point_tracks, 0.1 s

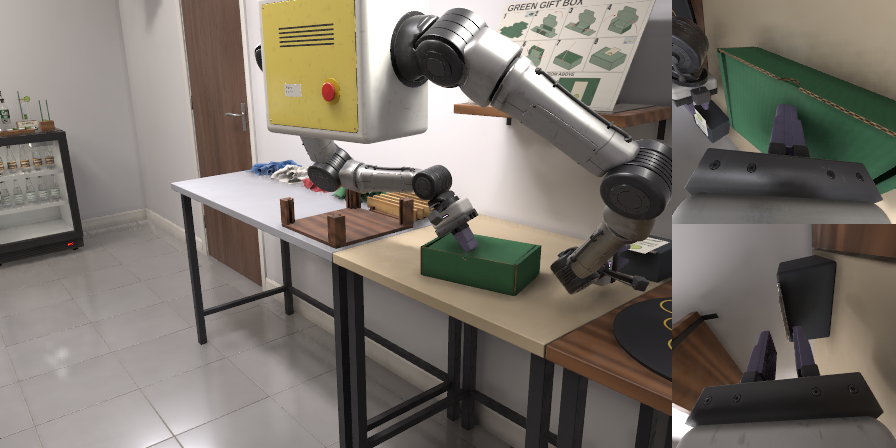R 640 66 1304, 81 -20 55, 4 96 29, 24. L 316 50 1362, 49 86 -10, -62 43 65, 0. Base. Camera 540, -4 -96 -29
0: (587.8, 264.7, 1.238)
1: (618.9, 242.9, 1.298)
2: (616.9, 261.1, 1.310)
10: (442.5, 200.4, 1.375)
11: (465.4, 245.8, 1.369)
12: (471.9, 242.3, 1.356)
base: (0.000, 0.000, 0.000)

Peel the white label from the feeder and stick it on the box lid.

0: (587.8, 264.7, 1.238)
1: (619.1, 243.0, 1.297)
2: (617.1, 261.3, 1.310)
10: (442.4, 202.2, 1.375)
11: (464.8, 247.7, 1.370)
12: (471.5, 244.2, 1.356)
